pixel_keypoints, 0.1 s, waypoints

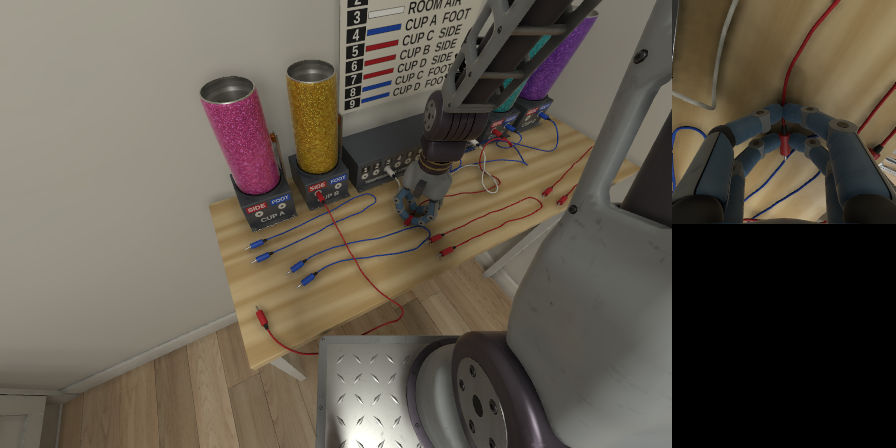R 187 -28 608, 0 57 82, 81 48 -33, 0, tips 18 -7 144, 18 6 143, -18 12 145, -18 -11 145. Base. Head 0 55. Camera 493, 0 -58 -82

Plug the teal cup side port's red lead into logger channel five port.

R590429505572480504580486504t500514493i500480489m500474487r500527486 B500500500 E500497
